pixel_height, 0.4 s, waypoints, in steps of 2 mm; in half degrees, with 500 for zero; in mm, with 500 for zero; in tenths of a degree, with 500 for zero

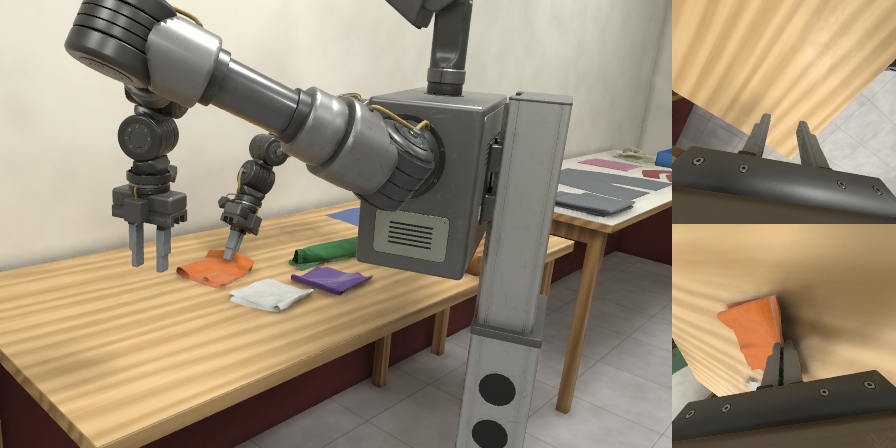R -226 519 1427, -23 87 -44, 40 50 77, 2. L -282 365 956, -1 100 0, 94 1 -34, 37. Base. Camera 1346, 2 28 96, 100 -7 0

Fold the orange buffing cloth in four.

R229256412498500500499 L149260490 B500500500
